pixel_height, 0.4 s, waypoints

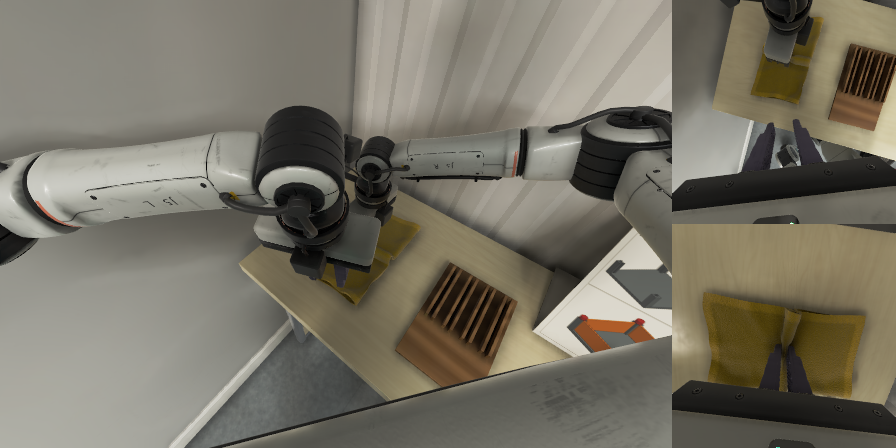R 69 555 373, 0 100 1, 66 0 75, 11. L -13 386 202, 5 99 16, 96 0 -28, 34. Base. Head -12 52. Camera 574, 0 79 62, 100 0 0

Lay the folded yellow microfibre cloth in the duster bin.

R364236048500500500498 L327273187500500500500 B499500500 E500499
